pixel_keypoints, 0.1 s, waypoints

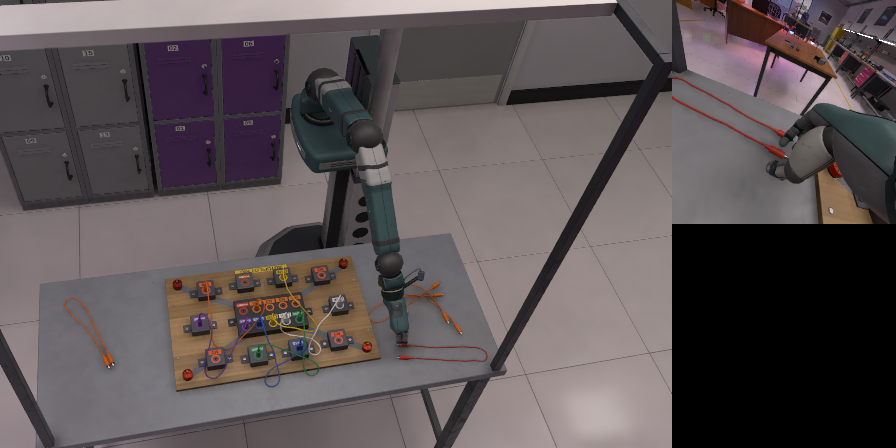R 199 325 2113, 18 63 76, -1 77 -63, 16, tips 15 25 124, 15 69 125, 7 43 74. Base. Camera 1846, 10 -63 -77

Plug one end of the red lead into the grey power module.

R562639498566665497567678500t500504499i500497500m500500500 B500500499
